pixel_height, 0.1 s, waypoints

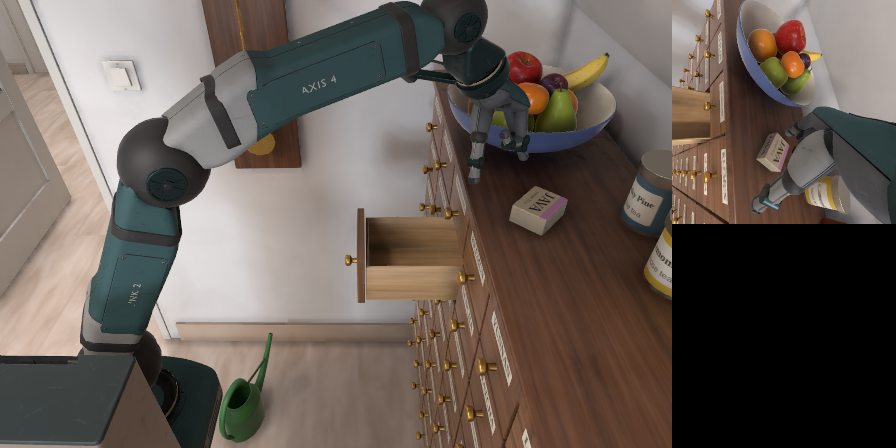R 220 388 594, 9 97 -24, 79 8 61, 69, tips 15 -11 123, 15 102 125, 6 43 75. Camera 752, -3 64 77, 100 4 0

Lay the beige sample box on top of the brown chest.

R485161369501502502501t500500500i500503499m500500500
